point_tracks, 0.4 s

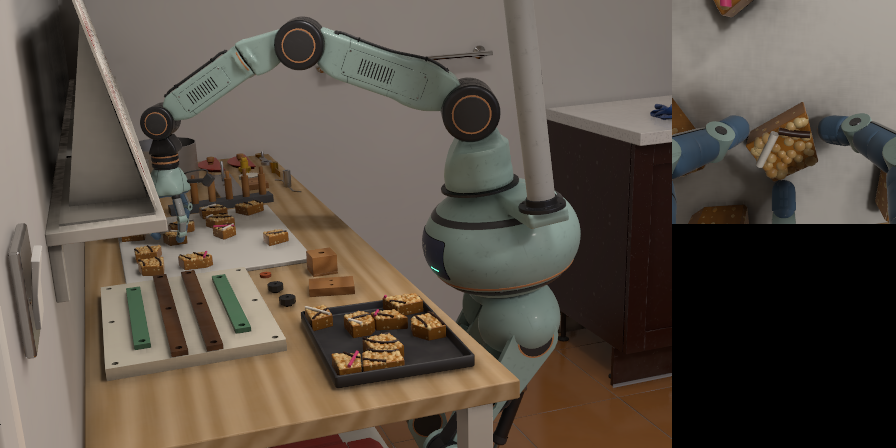R -363 19 1910, 5 96 28, -44 27 -86, 54, tips 0 -35 147, 30 17 147, -30 17 146. Base. Camera 1418, -6 -96 -28
0: (166.4, 179.2, 1.877)
1: (182.0, 227.0, 1.942)
2: (162.0, 236.3, 1.878)
3: (0.000, -0.035, 0.147)
4: (0.030, 0.017, 0.147)
5: (-0.030, 0.017, 0.146)
base: (0.000, 0.000, 0.000)

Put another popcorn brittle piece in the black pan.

0: (166.4, 179.2, 1.877)
1: (180.3, 227.8, 1.936)
2: (163.8, 235.4, 1.884)
3: (0.000, -0.027, 0.146)
4: (0.024, 0.014, 0.147)
5: (-0.024, 0.014, 0.146)
